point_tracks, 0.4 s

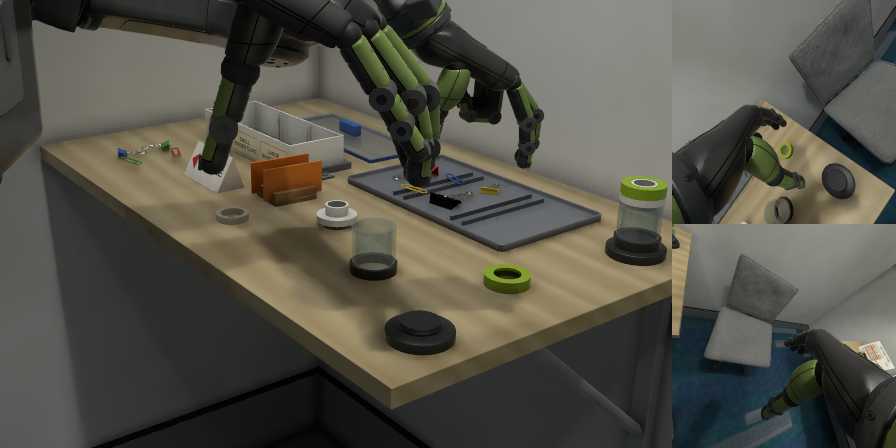R -13 -40 552, 0 93 37, 100 1 -1, 96, tips 15 -12 123, 21 106 124, 4 106 125, -13 107 122, -28 104 102. L 142 -69 951, 0 93 37, -98 7 -17, 86, tips 15 4 124, 23 -94 126, 6 -98 125, -10 -40 66, -22 -39 60. Base. Camera 481, 0 -93 -37
0: (311.1, -59.1, 0.508)
1: (213.7, 153.3, 0.552)
2: (411.6, 154.5, 0.551)
3: (0.015, -0.012, 0.123)
4: (0.021, 0.106, 0.124)
5: (0.004, 0.106, 0.125)
6: (-0.013, 0.107, 0.122)
7: (-0.028, 0.104, 0.102)
10: (482.4, 35.5, 0.906)
11: (425.3, 157.7, 0.942)
12: (525.4, 151.8, 0.960)
13: (0.015, 0.004, 0.124)
14: (0.023, -0.094, 0.126)
15: (0.006, -0.098, 0.125)
16: (-0.010, -0.040, 0.066)
17: (-0.022, -0.039, 0.060)
base: (0.000, 0.000, 0.000)

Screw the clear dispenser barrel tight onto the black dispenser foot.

0: (311.0, -58.7, 0.507)
1: (213.7, 153.8, 0.552)
2: (411.7, 154.9, 0.551)
10: (427.8, 68.2, 0.987)
11: (389.3, 183.3, 1.011)
12: (457.0, 170.5, 1.051)
13: (0.015, -0.004, 0.124)
14: (0.023, -0.088, 0.125)
15: (0.007, -0.092, 0.125)
16: (-0.009, -0.040, 0.067)
17: (-0.021, -0.039, 0.060)
